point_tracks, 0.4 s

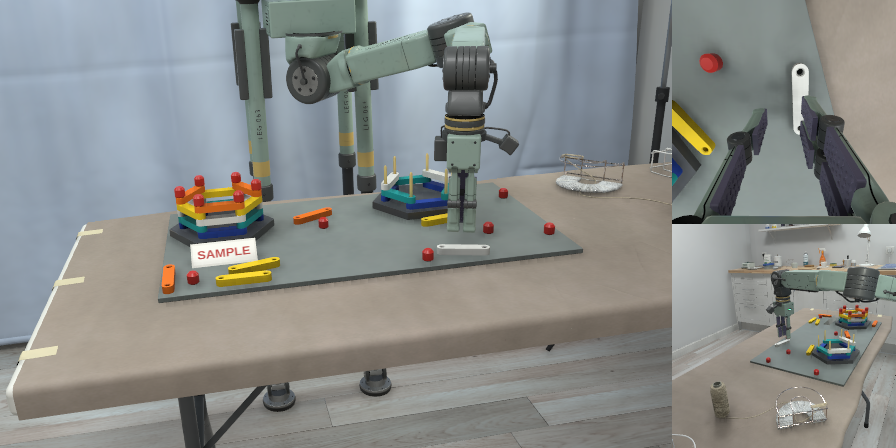R 211 -13 1139, 4 93 36, -18 36 -91, 33. Base. Camera 470, -4 -93 -36
0: (462.9, 146.1, 1.096)
1: (460.7, 210.1, 1.163)
2: (460.4, 221.2, 1.115)
base: (0.000, 0.000, 0.000)

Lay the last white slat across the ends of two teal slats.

0: (465.1, 156.0, 1.082)
1: (462.2, 220.3, 1.150)
2: (463.7, 231.9, 1.101)
